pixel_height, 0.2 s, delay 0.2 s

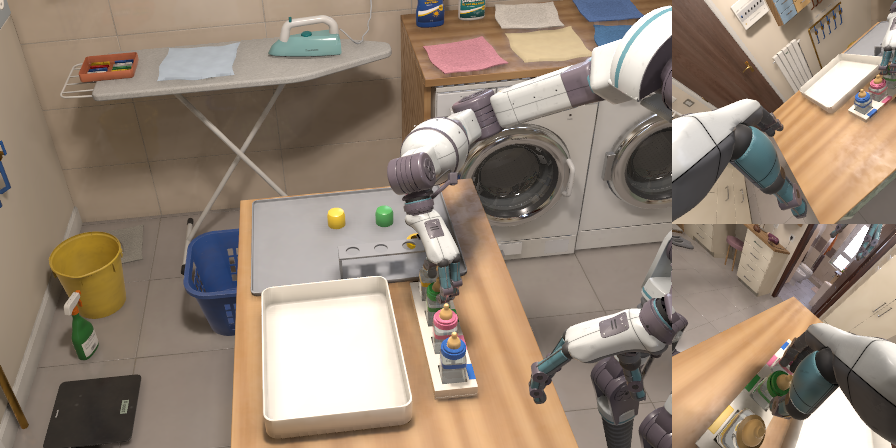R 157 1134 1272, -2 100 1, 31 2 -95, 58, tips 21 19 153, 30 97 155, 6 97 154. L 324 916 772, 0 100 -1, 99 0 -13, 119, tips 21 14 152, 30 -130 154, 6 -130 154. Base. Camera 1268, -4 60 80, 100 6 0

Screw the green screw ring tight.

R438285126501397498499t500500500i500500500 L588388352500500500500 B500500500
